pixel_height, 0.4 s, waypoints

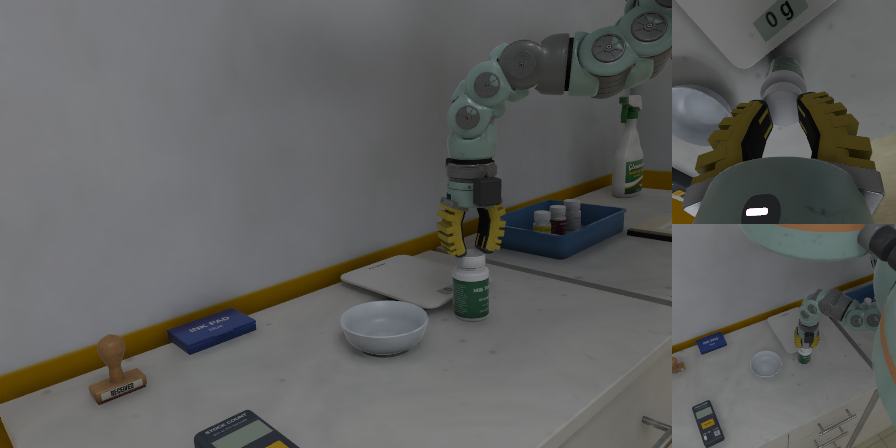R 179 239 771, -2 100 1, 97 1 24, 26. Camera 350, -2 24 97, 100 7 0

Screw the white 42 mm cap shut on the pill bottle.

R474251102499520499495
